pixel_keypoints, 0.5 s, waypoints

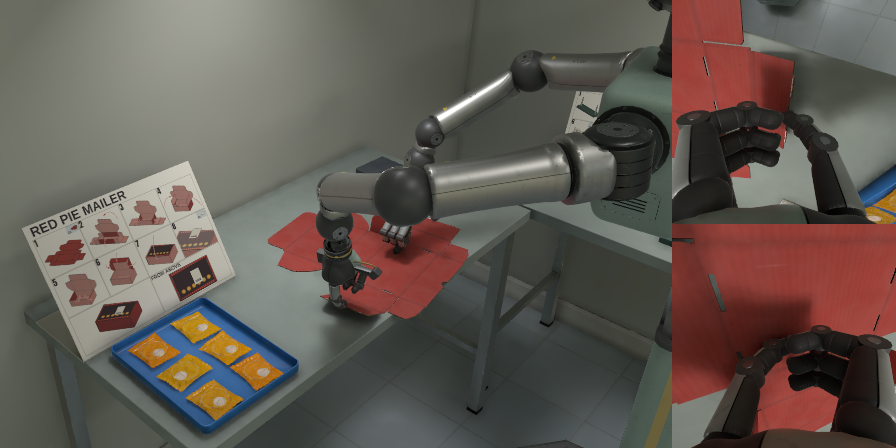R 160 64 1891, -21 95 24, -50 11 -86, 0, tips 0 6 142, 23 11 108, 0 11 108, -23 11 108. L 19 167 1634, 9 73 68, -51 62 -59, 0, tips 0 6 148, 23 -11 108, 0 -11 108, -23 -11 108. Base. Camera 1051, 2 -85 -52

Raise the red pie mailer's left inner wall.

R571478503564542507558544499t500469513i500500500m500500500r500500500 L515529520517587521521581518t500483491i500500500m500500501r500500500 B500500499
